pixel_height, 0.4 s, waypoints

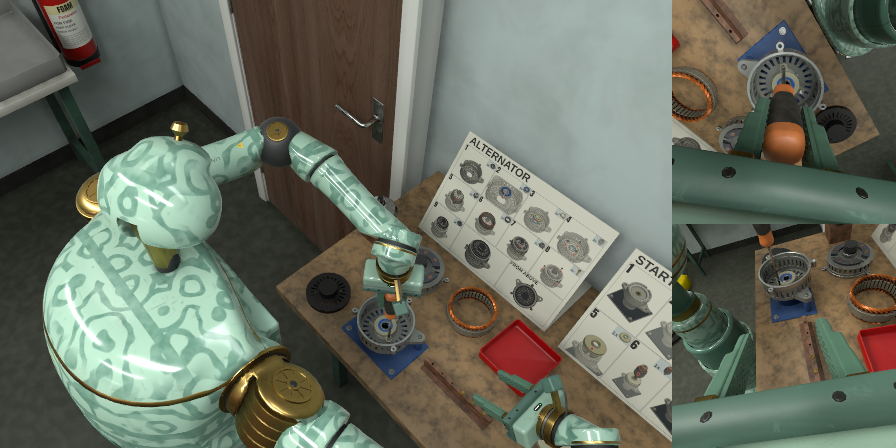R 261 1060 413, -58 48 66, 76 1 66, 60. L 83 1050 594, 1 100 2, -99 0 16, 29. Base. Camera 1283, -2 80 60, 100 3 0

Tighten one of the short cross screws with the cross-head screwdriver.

R492388223500500500500 L391301233499396498471 B500501500
